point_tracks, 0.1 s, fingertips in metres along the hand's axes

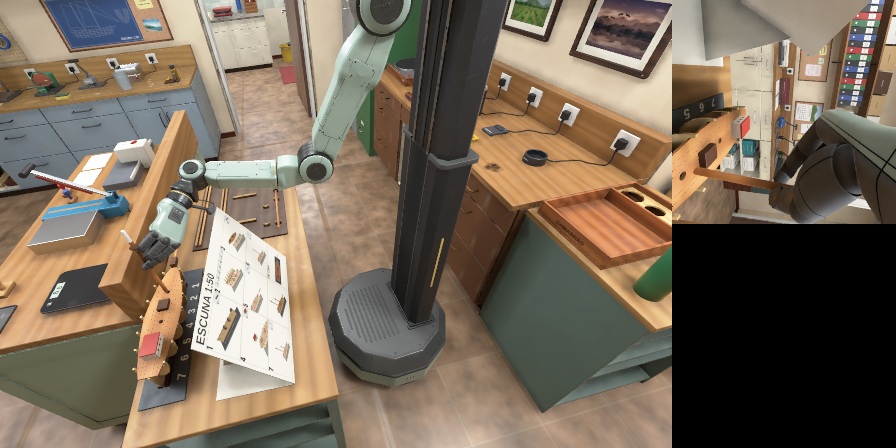R -488 97 785, -67 74 5, 44 45 -78, 0, tips 19 44 149, 22 66 150, 8 55 76, -14 52 68. Base. Camera 796, -7 -73 -68
0: (176.4, 226.3, 0.778)
1: (146.8, 258.5, 0.792)
2: (146.4, 262.7, 0.777)
3 thumb: (0.019, 0.044, 0.149)
4 index: (0.022, 0.066, 0.150)
5 middle: (0.008, 0.055, 0.076)
6 ring: (-0.014, 0.052, 0.068)
base: (0.000, 0.000, 0.000)

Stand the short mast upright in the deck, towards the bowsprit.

0: (177.4, 227.8, 0.782)
1: (147.9, 259.7, 0.796)
2: (147.5, 264.0, 0.781)
3 thumb: (0.023, 0.059, 0.144)
4 index: (0.025, 0.052, 0.145)
5 middle: (0.008, 0.054, 0.076)
